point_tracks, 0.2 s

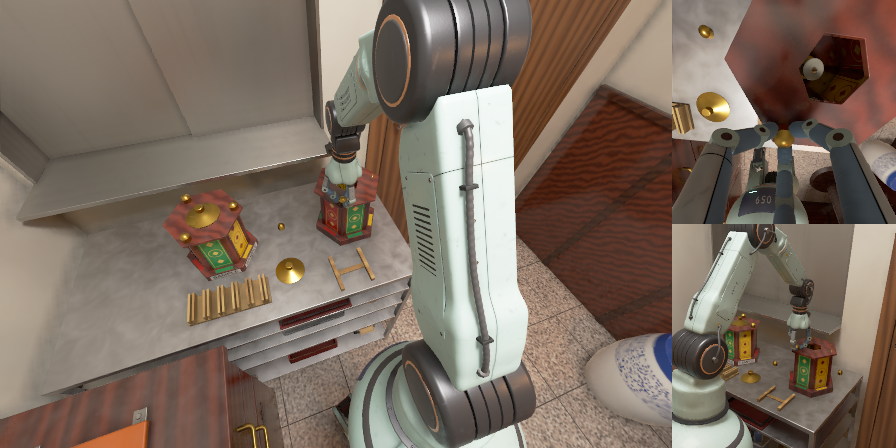R 20 -72 763, 0 62 78, 100 6 -5, 17, tips 0 -16 145, 14 7 145, -14 10 146. Base. Head -34 51. Camera 756, 0 -62 -78
0: (342.8, 164.8, 0.670)
1: (335.4, 197.7, 0.764)
2: (348.2, 198.4, 0.762)
3: (0.000, -0.016, 0.145)
4: (0.014, 0.007, 0.145)
5: (-0.014, 0.010, 0.146)
base: (0.000, 0.000, 0.000)
head: (-0.596, 0.898)

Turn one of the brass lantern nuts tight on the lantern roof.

0: (342.0, 165.1, 0.661)
1: (335.4, 198.3, 0.756)
2: (346.9, 198.9, 0.754)
3: (0.001, 0.005, 0.133)
4: (-0.020, 0.003, 0.124)
5: (0.008, -0.016, 0.125)
head: (-0.594, 0.898)
